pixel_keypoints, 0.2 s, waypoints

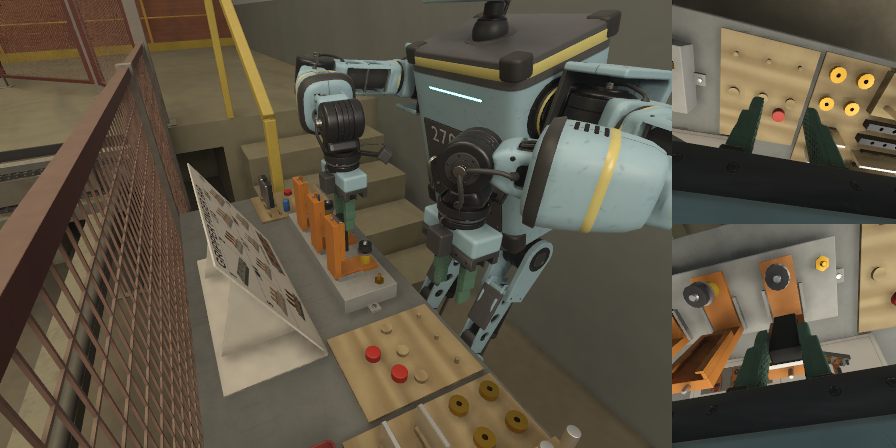R 19 -8 744, 5 85 53, 41 46 -78, 29. L 181 96 562, 5 85 52, 39 46 -80, 42. Base. Camera 546, -4 -85 -52

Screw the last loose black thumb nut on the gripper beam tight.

R506415502506491487510498517 L623493501626608501601573501 B500500500
